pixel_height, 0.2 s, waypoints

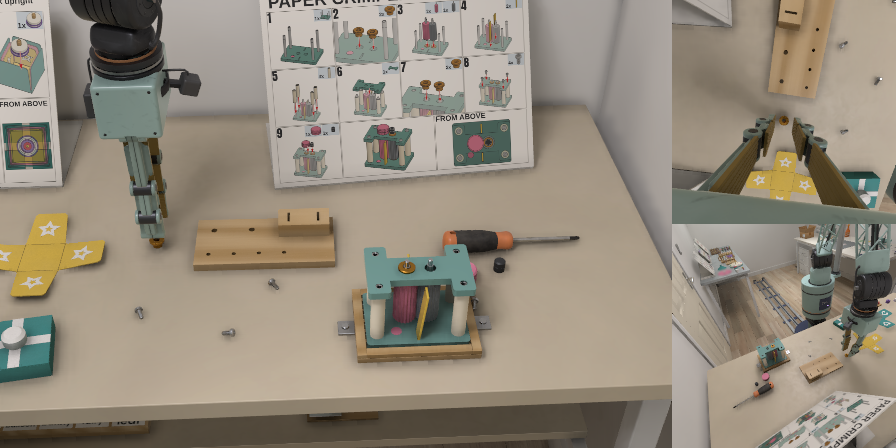R -265 808 1018, 0 100 0, 5 0 -100, 35. Base. Camera 869, 0 63 77, 100 0 0

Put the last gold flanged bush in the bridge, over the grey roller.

R153219048 B500500500
